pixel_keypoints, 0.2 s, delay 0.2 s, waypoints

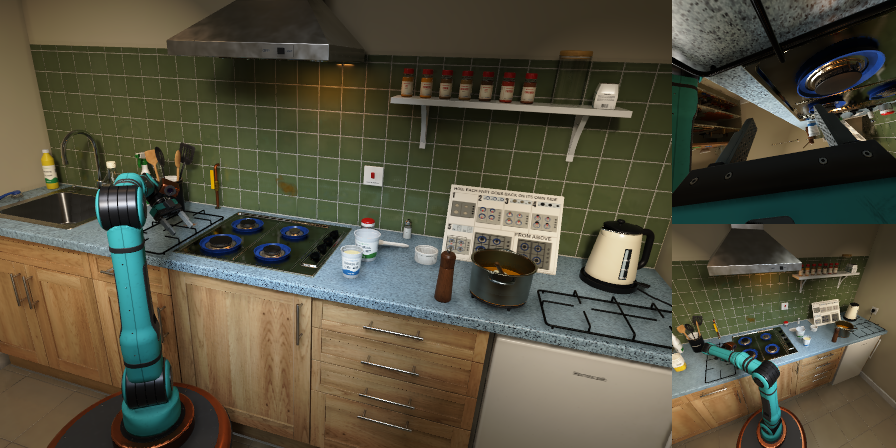R -606 16 1675, 66 75 -6, 42 -31 85, 81. Base. Camera 720, 3 -93 -36

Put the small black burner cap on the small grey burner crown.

R326471500336511500355499500 B465608500
